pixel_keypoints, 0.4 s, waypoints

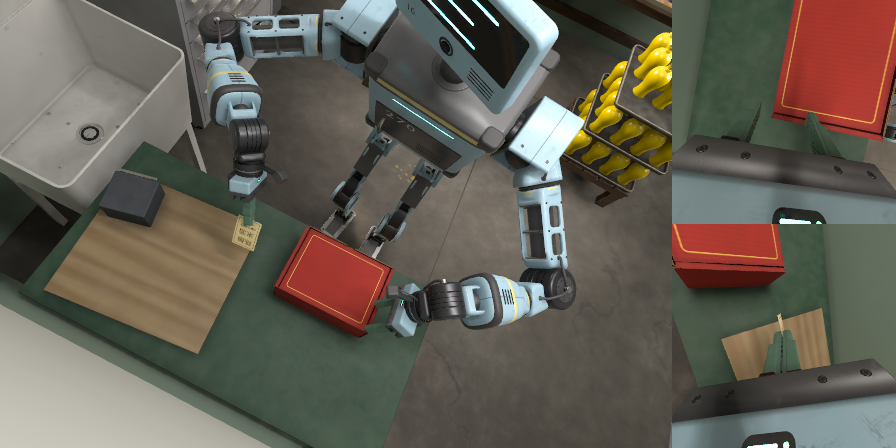R -208 -12 981, -10 86 49, -20 47 -86, 0. L 95 222 986, -63 30 71, 37 -69 62, 62. Base. Camera 1137, 17 -36 -92

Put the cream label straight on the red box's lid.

R477462490472527487470531493 L576624500 B500500500
